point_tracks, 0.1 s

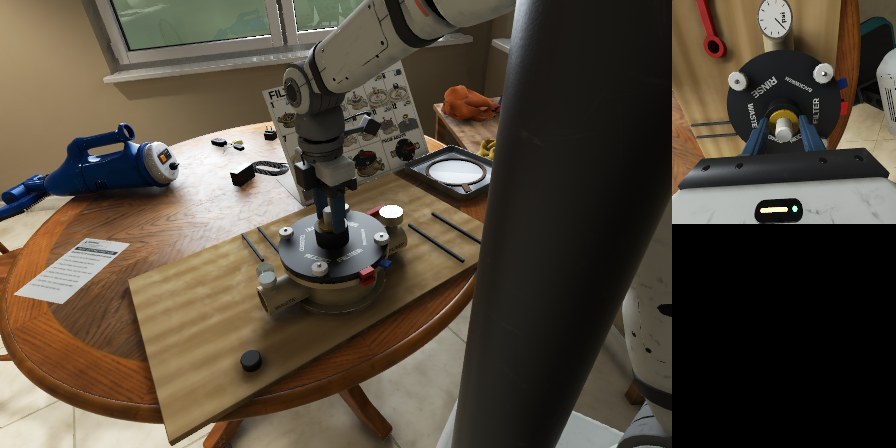R -9 -9 666, 9 82 57, 53 45 -72, 43. Base. Camera 529, -10 -81 -57
0: (321.9, 153.2, 0.597)
1: (320.4, 209.8, 0.689)
2: (339.4, 225.7, 0.643)
base: (0.000, 0.000, 0.000)

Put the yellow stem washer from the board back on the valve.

0: (321.9, 153.2, 0.597)
1: (318.7, 208.3, 0.693)
2: (341.4, 227.4, 0.639)
